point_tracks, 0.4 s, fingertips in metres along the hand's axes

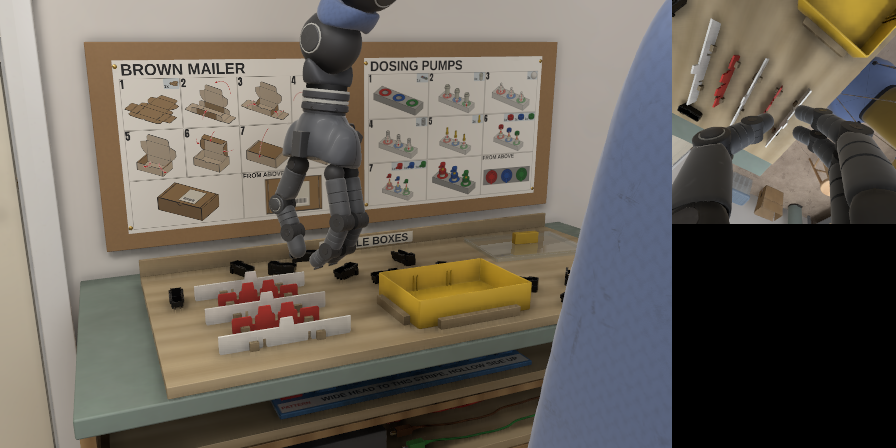R -32 31 817, -10 97 20, 78 20 -59, 26, tips 0 -25 177, 15 23 178, -15 23 178. Base. Camera 364, -1 -97 -25
0: (319.4, 156.1, 0.793)
1: (298.3, 242.5, 0.831)
2: (324.5, 250.2, 0.804)
3 thumb: (0.000, -0.025, 0.177)
4 index: (0.015, 0.023, 0.178)
5 middle: (-0.015, 0.023, 0.178)
base: (0.000, 0.000, 0.000)

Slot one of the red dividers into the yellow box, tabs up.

0: (299.7, 167.8, 0.798)
1: (287.2, 252.7, 0.842)
2: (306.2, 261.3, 0.807)
4 index: (0.015, 0.024, 0.178)
5 middle: (-0.015, 0.024, 0.178)
